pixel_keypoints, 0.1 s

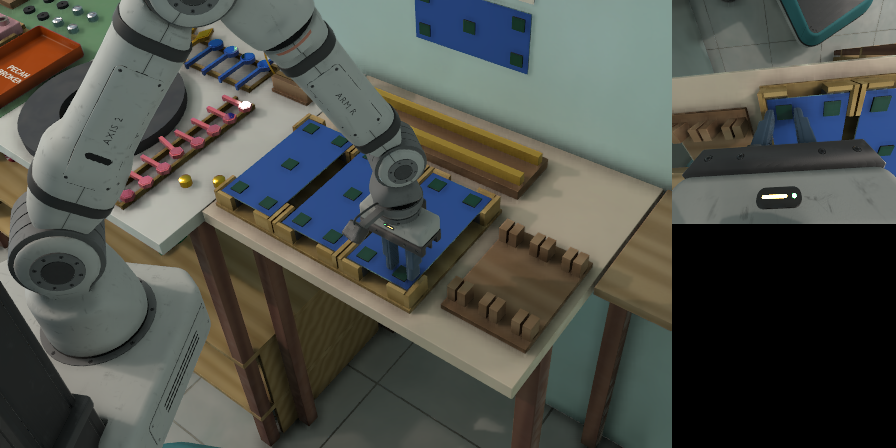R 101 63 1214, 11 70 71, -76 -40 51, 28. Base. Camera 962, -11 -70 -71

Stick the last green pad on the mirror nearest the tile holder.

R561477500578570500553551500
